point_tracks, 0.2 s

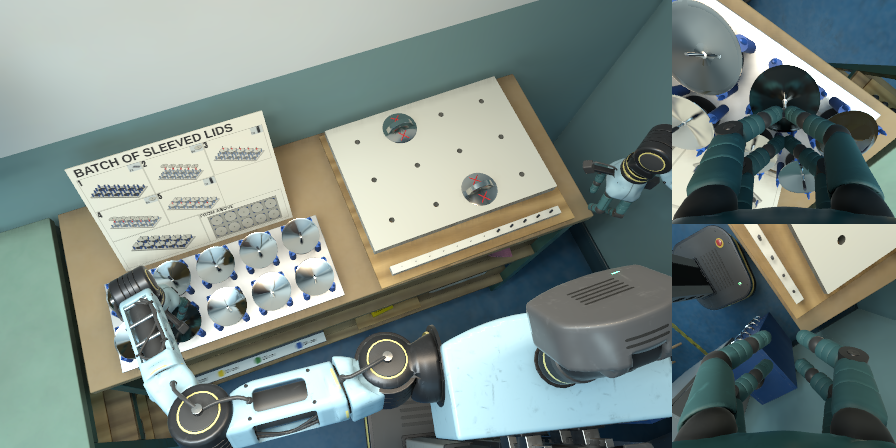R 575 -53 1146, 0 36 93, 26 -90 35, 25, tips 18 -21 131, 19 21 131, -19 21 131, -19 -21 131. L -360 196 1160, 1 36 93, -64 72 -27, 0, tips 19 8 130, 19 -8 131, -19 -5 130, -19 6 130. Base. Camera 2057, 0 -36 -93
0: (630.2, 173.5, 1.034)
1: (600.5, 207.6, 1.138)
2: (602.2, 189.0, 1.154)
3: (0.018, -0.021, 0.131)
4: (0.019, 0.021, 0.131)
5: (-0.019, 0.021, 0.131)
6: (-0.019, -0.021, 0.131)
10: (152.1, 300.6, 1.048)
11: (166.8, 316.1, 1.157)
12: (173.4, 309.1, 1.163)
13: (0.019, 0.008, 0.130)
14: (0.019, -0.008, 0.131)
15: (-0.019, -0.005, 0.130)
16: (-0.019, 0.006, 0.130)
base: (0.000, 0.000, 0.000)

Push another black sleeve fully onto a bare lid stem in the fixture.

0: (630.4, 173.5, 1.034)
1: (600.5, 207.7, 1.138)
2: (602.2, 189.0, 1.154)
3: (0.019, -0.021, 0.131)
5: (-0.019, 0.021, 0.132)
10: (152.4, 301.1, 1.051)
11: (166.9, 316.5, 1.160)
12: (173.5, 309.5, 1.166)
13: (0.019, -0.004, 0.125)
14: (0.019, 0.010, 0.121)
15: (-0.019, 0.012, 0.121)
16: (-0.019, -0.011, 0.121)
